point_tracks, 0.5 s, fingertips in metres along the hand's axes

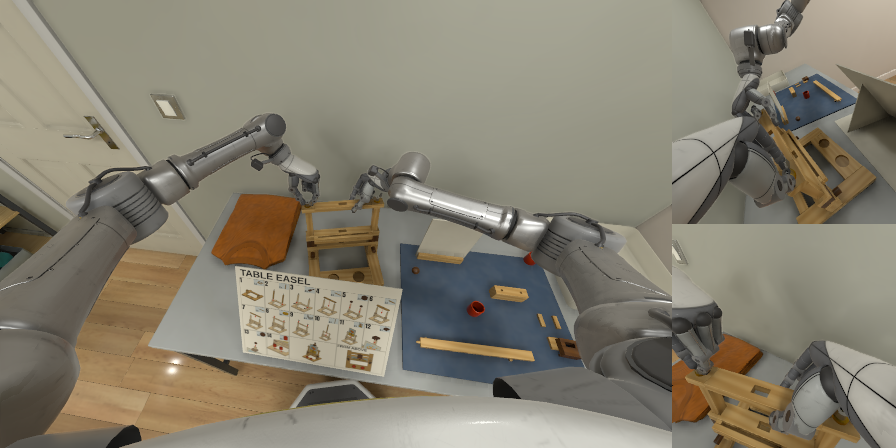R 55 -66 788, -51 68 53, -11 -66 74, 18, tips 14 25 134, 17 70 135, 7 49 69, -12 46 61. L -91 -69 761, -1 74 67, -100 -2 0, 0, tips 17 -40 132, 17 -65 135, 7 -48 68, -11 -47 60. Base. Camera 825, 0 -62 -79
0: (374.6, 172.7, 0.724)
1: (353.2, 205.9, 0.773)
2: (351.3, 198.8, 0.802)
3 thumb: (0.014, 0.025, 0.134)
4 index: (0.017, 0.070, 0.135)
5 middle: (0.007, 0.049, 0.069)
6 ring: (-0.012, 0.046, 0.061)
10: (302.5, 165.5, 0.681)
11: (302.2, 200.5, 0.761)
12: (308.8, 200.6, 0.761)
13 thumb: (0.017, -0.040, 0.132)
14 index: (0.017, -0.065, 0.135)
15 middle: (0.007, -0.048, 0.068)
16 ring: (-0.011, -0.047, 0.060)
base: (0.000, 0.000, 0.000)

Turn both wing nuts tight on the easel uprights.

0: (374.6, 172.7, 0.725)
1: (352.8, 204.4, 0.780)
2: (351.6, 200.1, 0.797)
3 thumb: (0.013, 0.043, 0.130)
4 index: (0.019, 0.056, 0.131)
6 ring: (-0.012, 0.046, 0.060)
10: (302.4, 165.5, 0.680)
11: (302.9, 199.2, 0.766)
12: (308.1, 201.3, 0.758)
13 thumb: (0.018, -0.065, 0.121)
14 index: (0.022, -0.034, 0.120)
15 middle: (0.007, -0.048, 0.067)
